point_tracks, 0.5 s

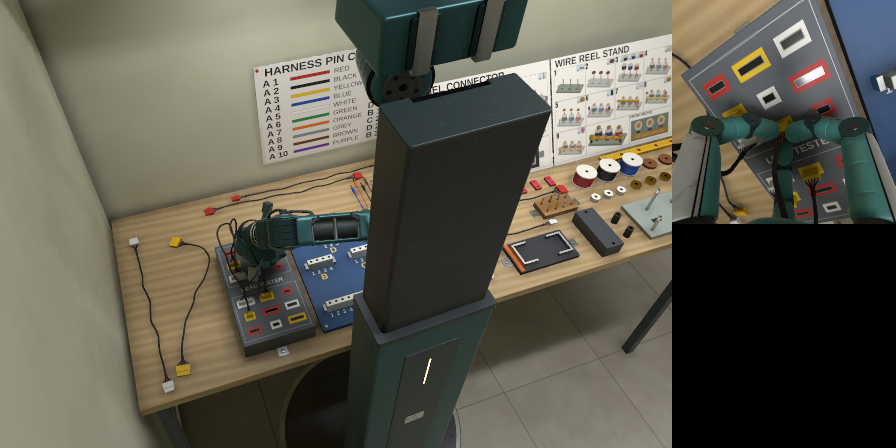R -181 102 1360, -11 55 83, 77 58 -27, 9, tips 0 -15 136, 10 5 135, -10 6 135. Base. Camera 1924, 2 -67 -75
0: (257.0, 240.0, 1.260)
1: (252.3, 263.5, 1.364)
2: (261.4, 270.9, 1.356)
3: (0.000, -0.015, 0.136)
4: (0.010, 0.005, 0.135)
5: (-0.010, 0.006, 0.135)
base: (0.000, 0.000, 0.000)

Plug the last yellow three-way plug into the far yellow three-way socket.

0: (258.7, 236.6, 1.267)
1: (254.1, 265.3, 1.363)
2: (260.5, 270.2, 1.357)
3: (0.000, -0.004, 0.129)
4: (-0.001, -0.002, 0.127)
5: (0.002, -0.001, 0.126)
